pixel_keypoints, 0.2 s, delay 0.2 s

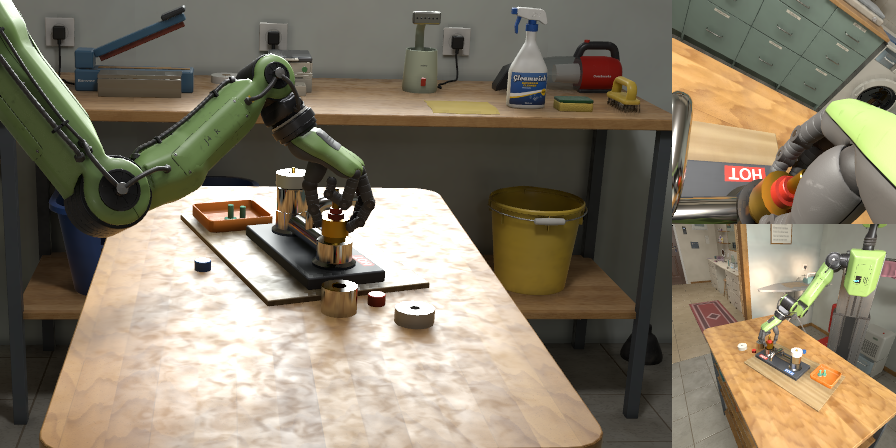R 0 -6 1607, -4 95 30, 99 7 -11, 31, tips 16 23 124, 25 69 126, 7 69 125, -10 43 56. Base. Camera 547, 4 -96 -28

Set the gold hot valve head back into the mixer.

R501374501490495500506497502t502516496i499491498m500493498r500500500 B500500500
